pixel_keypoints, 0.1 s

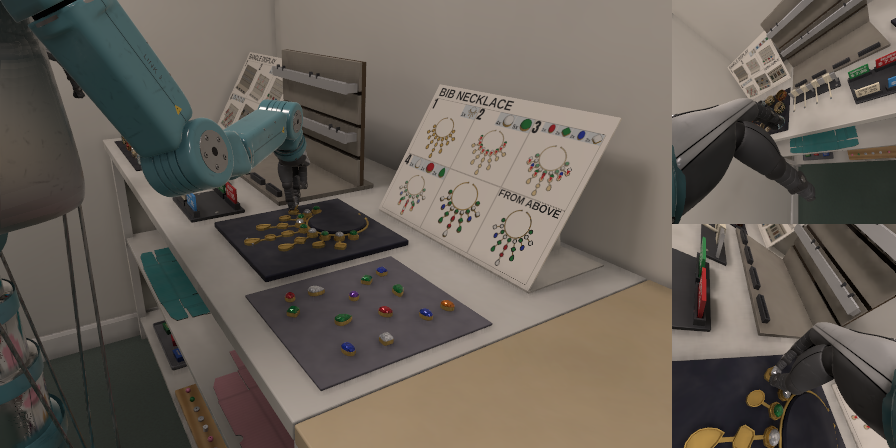R -89 -49 1103, -1 92 39, 26 -37 89, 3, tips 15 34 125, 16 60 126, 7 43 66. L -602 -273 1109, 0 92 39, -51 33 -80, 96, tips 15 12 123, 21 -106 124, 4 -106 125. Base. Camera 418, 0 -92 -39

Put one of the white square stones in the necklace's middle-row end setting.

R457386501457470504459467499t501507498i501493498m500500500
